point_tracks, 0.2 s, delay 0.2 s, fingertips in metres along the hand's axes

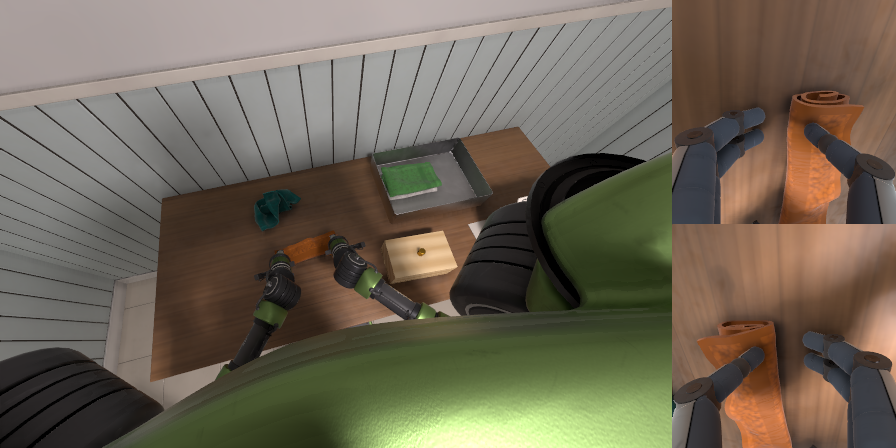R 2 106 884, -7 21 97, 30 94 -18, 38, tips 0 -28 145, 12 27 147, -12 27 146. L -176 158 859, -7 21 97, -30 -94 18, 38, tips 0 29 145, 12 -27 146, -12 -27 146. Base. Camera 875, 0 -43 -90
0: (338.3, 248.4, 0.767)
1: (333.3, 244.5, 0.889)
2: (337.9, 259.6, 0.878)
3 thumb: (0.000, -0.028, 0.145)
4 index: (0.012, 0.027, 0.147)
5 middle: (-0.012, 0.027, 0.146)
10: (280.4, 266.3, 0.742)
11: (283.3, 259.6, 0.864)
12: (287.6, 275.5, 0.853)
13 thumb: (0.000, 0.029, 0.145)
14 index: (0.012, -0.027, 0.146)
15 middle: (-0.012, -0.027, 0.146)
base: (0.000, 0.000, 0.000)

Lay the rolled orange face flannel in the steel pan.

0: (338.5, 248.3, 0.766)
1: (333.6, 245.0, 0.889)
2: (338.3, 260.2, 0.877)
10: (280.2, 266.1, 0.741)
11: (283.3, 260.2, 0.863)
12: (287.5, 276.2, 0.851)
15 middle: (-0.012, -0.027, 0.147)
